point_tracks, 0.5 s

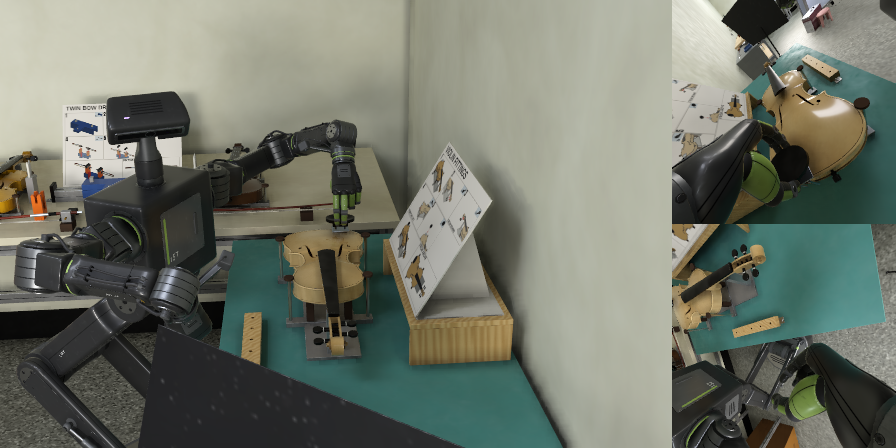R -285 155 1463, -48 -14 87, 46 80 38, 8, tips 15 30 124, 15 64 125, 7 44 74, -10 40 66, -21 39 59. L 10 -19 2081, 1 93 37, -6 -37 93, 47, tips 15 -15 124, 23 -77 125, 6 -77 125, -10 -43 56, -21 -42 52. Base. Camera 931, -2 -93 -38
0: (201.1, 323.5, 1.358)
1: (175.4, 301.6, 1.457)
2: (183.7, 313.4, 1.468)
3: (0.015, 0.030, 0.124)
4: (0.015, 0.064, 0.125)
5: (0.007, 0.044, 0.074)
6: (-0.010, 0.040, 0.066)
7: (-0.021, 0.039, 0.059)
10: (338.3, 171.9, 2.037)
11: (337.9, 211.1, 2.112)
12: (339.6, 220.3, 2.050)
13: (0.015, -0.015, 0.124)
14: (0.023, -0.077, 0.125)
15: (0.006, -0.077, 0.125)
16: (-0.010, -0.043, 0.056)
17: (-0.021, -0.042, 0.052)
base: (0.000, 0.000, 0.000)

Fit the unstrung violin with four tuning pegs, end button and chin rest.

0: (200.9, 323.4, 1.358)
1: (175.1, 301.5, 1.457)
2: (183.5, 313.4, 1.468)
4: (0.016, 0.064, 0.126)
6: (-0.010, 0.040, 0.065)
7: (-0.021, 0.040, 0.059)
10: (338.4, 175.5, 2.040)
11: (338.3, 215.6, 2.108)
12: (339.6, 222.8, 2.060)
13: (0.018, -0.052, 0.113)
14: (0.022, -0.058, 0.121)
15: (0.006, -0.059, 0.120)
16: (-0.010, -0.043, 0.057)
17: (-0.021, -0.042, 0.051)
